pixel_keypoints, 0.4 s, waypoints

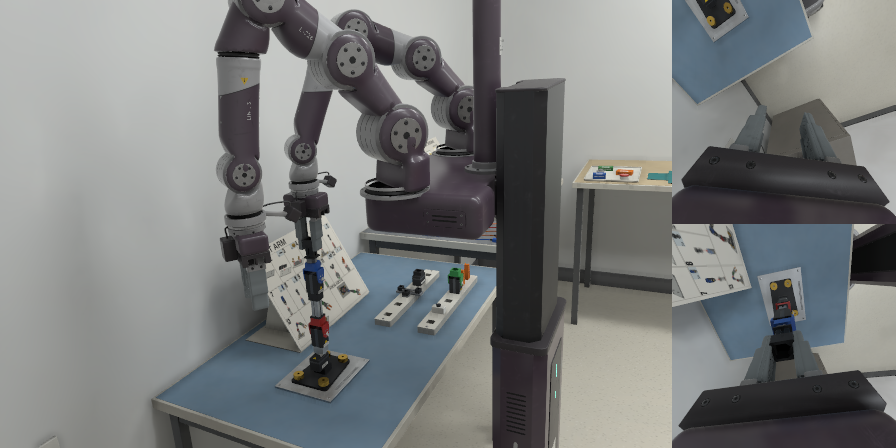R -60 47 1299, 9 95 29, 86 7 -50, 27. L -141 127 977, 9 95 29, 37 24 -90, 48. Base. Camera 762, -8 -95 -29

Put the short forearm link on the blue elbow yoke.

R468459501469531497479533505 L411509500
